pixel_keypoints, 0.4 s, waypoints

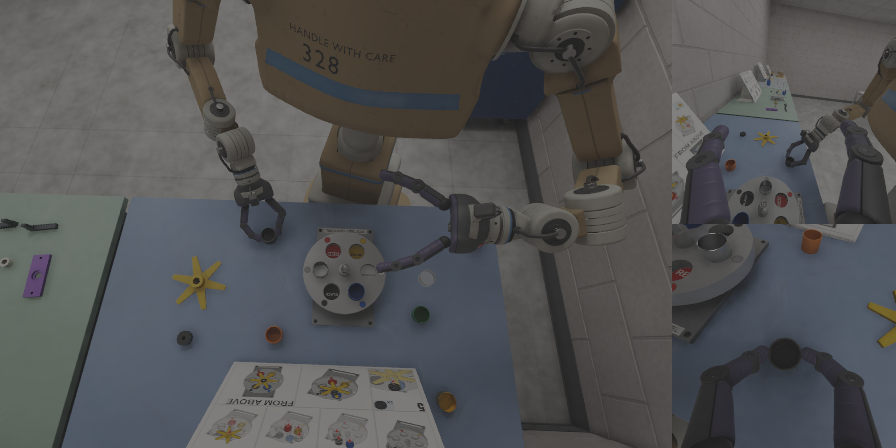R -176 23 848, 22 86 46, -95 30 -11, 36, tips 0 -25 147, 0 27 147. L 80 -5 515, -99 -4 9, 6 -98 19, 126, tips 0 75 146, 0 -74 147. Base. Camera 1630, 0 -35 -94

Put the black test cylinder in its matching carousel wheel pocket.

R416448496439508495424515497t500513495i500478493 L627498500551428500548563500 B500500500
